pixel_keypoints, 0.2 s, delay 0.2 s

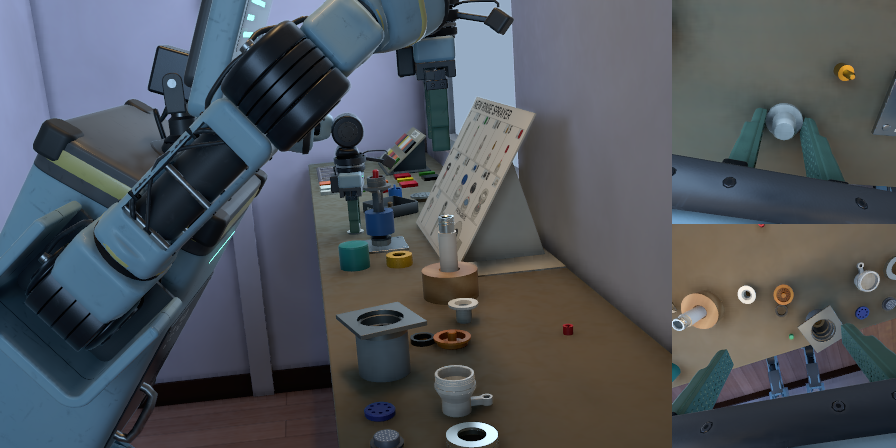R 130 -113 1006, 10 97 22, -7 23 -97, 110. L 42 2 1737, 9 97 22, -9 23 -97, 36. Base. Camera 412, -10 -97 -22

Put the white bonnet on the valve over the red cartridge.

L514420500517503505519497496
